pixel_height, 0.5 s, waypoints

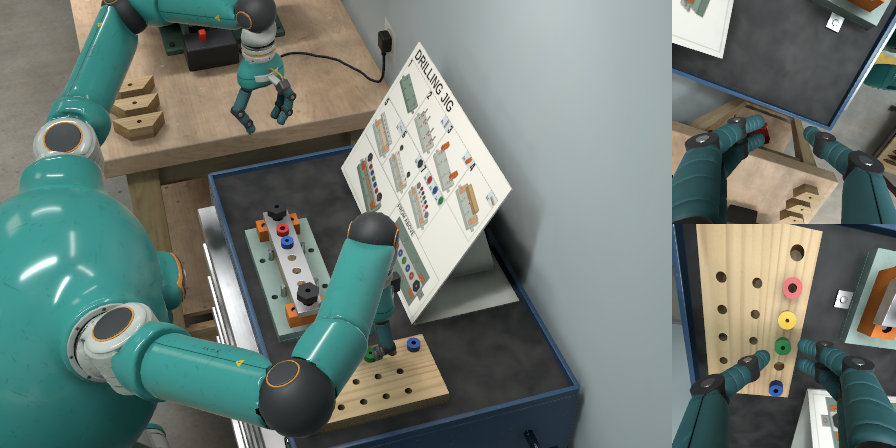R 33 1248 1057, -1 100 4, -46 -4 89, 30, tips 0 -24 145, 12 23 147, -12 22 146. L -154 1188 1545, 0 100 1, -82 0 -57, 42, tips 0 30 146, 12 -29 146, -12 -29 147. Base. Camera 1313, -1 69 73, 100 2 0

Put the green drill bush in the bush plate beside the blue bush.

R370351042500503500501t500499500i500500500m500500500 L264119125t500500500i500500500m500500500 B500500500
